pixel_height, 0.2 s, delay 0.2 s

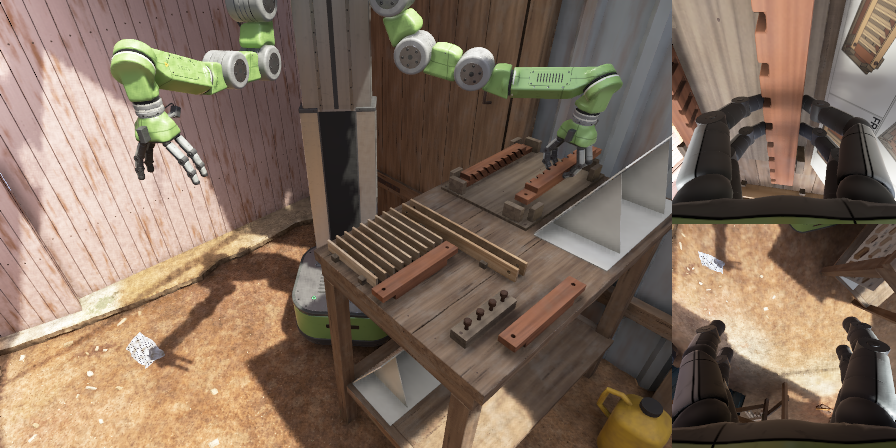R -424 457 866, 0 100 0, 97 0 -26, 126, tips 18 -74 147, 18 74 147, -18 74 147, -18 -74 147. L 610 624 1062, -10 99 8, 59 12 -80, 33, tips 19 23 145, 18 -26 145, -18 -26 146, -18 24 145. Base. Camera 722, -4 59 81, 100 7 0

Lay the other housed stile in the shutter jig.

R171172266500500500500 L559173082499500500485t500473488i500541480m500541480r500461480 B500500500
